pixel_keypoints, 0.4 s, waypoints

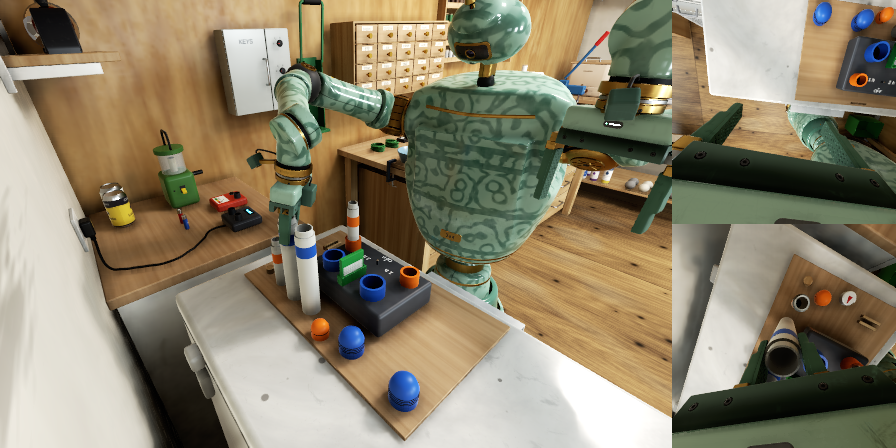R -97 18 674, -13 85 51, 21 -48 85, 39. L 337 -25 442, -5 89 45, -54 -40 74, 110. Camera 516, -4 -87 -49

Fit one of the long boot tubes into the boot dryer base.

R455422490450508516453501467 L787331501700447500808499501
